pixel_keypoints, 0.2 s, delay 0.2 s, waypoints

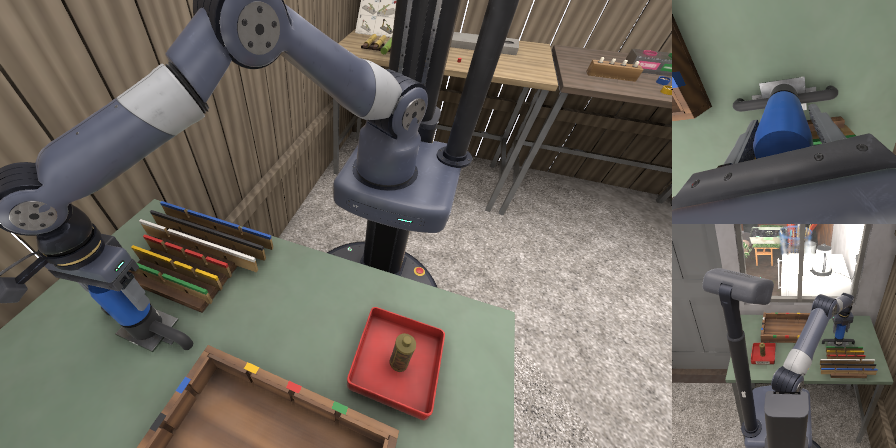R -365 125 545, 0 70 72, -97 -16 16, 68. Base. Camera 590, 0 -69 -72

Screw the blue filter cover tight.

R247542500313587550258632448 B500500500
